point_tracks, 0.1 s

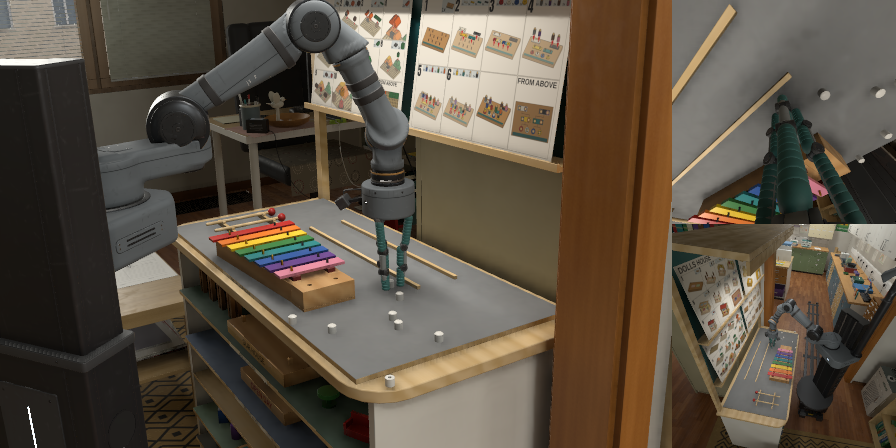R 107 110 1474, 4 95 30, 50 24 -83, 24. Base. Camera 586, -4 -95 -31
0: (387.8, 220.8, 1.437)
1: (383.1, 275.5, 1.492)
2: (395.5, 282.3, 1.456)
base: (0.000, 0.000, 0.000)

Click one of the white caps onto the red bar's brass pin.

0: (387.8, 220.8, 1.437)
1: (385.3, 276.7, 1.486)
2: (393.1, 281.0, 1.462)
